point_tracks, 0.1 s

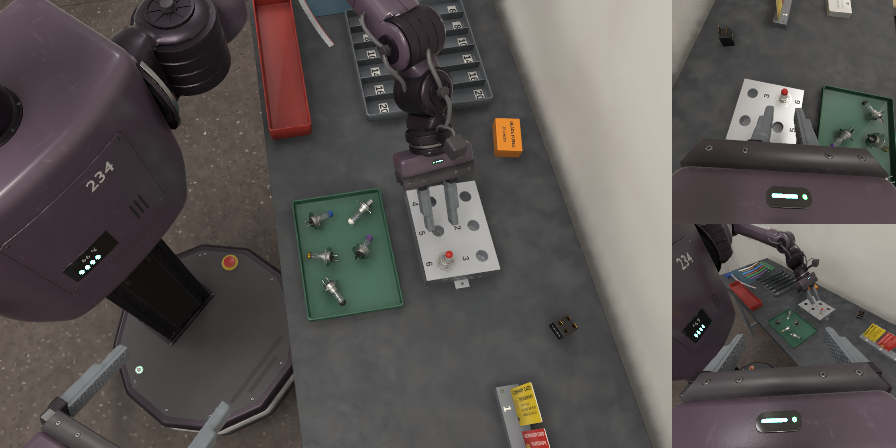R -164 159 529, 43 -55 71, 89 40 -22, 110. L 167 -7 867, 20 88 42, -96 26 -8, 28. Camera 892, -2 -39 -92
0: (69.8, 500.6, 0.443)
1: (112.0, 356.5, 0.543)
2: (222.1, 419.2, 0.514)
10: (430.1, 147.4, 0.817)
11: (425.5, 222.5, 0.865)
12: (454.2, 214.6, 0.869)

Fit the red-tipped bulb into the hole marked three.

0: (70.2, 500.9, 0.443)
1: (112.4, 356.8, 0.543)
2: (222.4, 419.5, 0.514)
10: (432.8, 164.5, 0.825)
11: (428.1, 237.9, 0.874)
12: (456.5, 230.0, 0.878)
